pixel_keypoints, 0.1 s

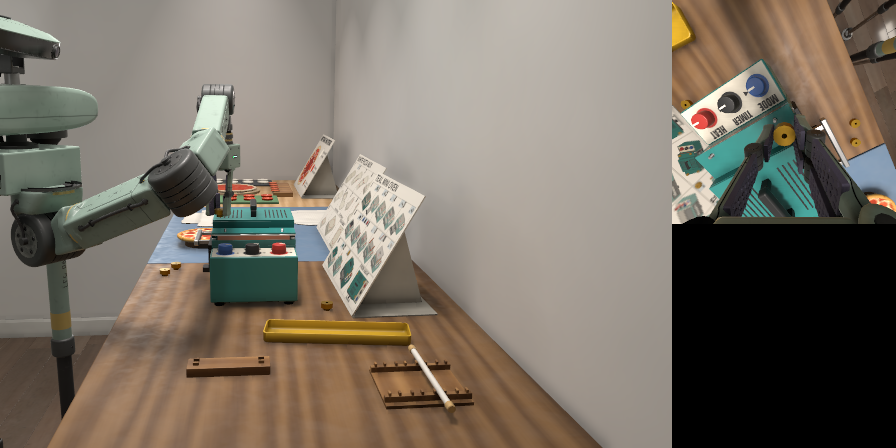R -269 -38 1496, -2 98 20, -92 -10 39, 24. Base. Camera 473, 2 -98 -20

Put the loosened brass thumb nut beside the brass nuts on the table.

R366396514371474511363471517 B500500500
